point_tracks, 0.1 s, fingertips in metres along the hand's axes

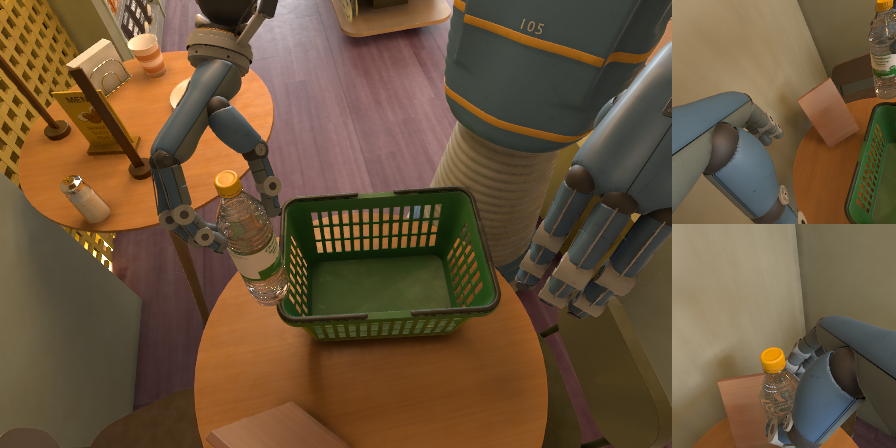R -137 -7 603, 43 85 32, -80 52 -31, 66, tips 26 29 198, 37 121 200, 7 121 200, -22 115 194. L 285 2 506, 7 56 83, 62 -67 40, 154, tips 27 17 196, 37 -167 198, 7 -168 200, -22 -169 194. Camera 994, -7 -56 -83
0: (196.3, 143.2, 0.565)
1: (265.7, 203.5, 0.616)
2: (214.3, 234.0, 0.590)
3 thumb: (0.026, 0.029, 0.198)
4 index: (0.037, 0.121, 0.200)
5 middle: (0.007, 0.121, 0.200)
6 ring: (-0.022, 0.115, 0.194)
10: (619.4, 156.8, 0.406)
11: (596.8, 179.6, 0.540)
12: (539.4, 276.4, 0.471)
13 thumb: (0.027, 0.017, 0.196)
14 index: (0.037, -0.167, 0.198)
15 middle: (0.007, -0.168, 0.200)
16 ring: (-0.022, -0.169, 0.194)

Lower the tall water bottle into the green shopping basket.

0: (241.0, 124.7, 0.574)
1: (303.6, 185.1, 0.626)
2: (265.2, 211.2, 0.603)
3 thumb: (0.030, 0.051, 0.194)
4 index: (0.037, 0.106, 0.198)
5 middle: (0.007, 0.112, 0.198)
10: (619.2, 156.6, 0.406)
11: (596.7, 179.7, 0.541)
12: (539.4, 276.3, 0.471)
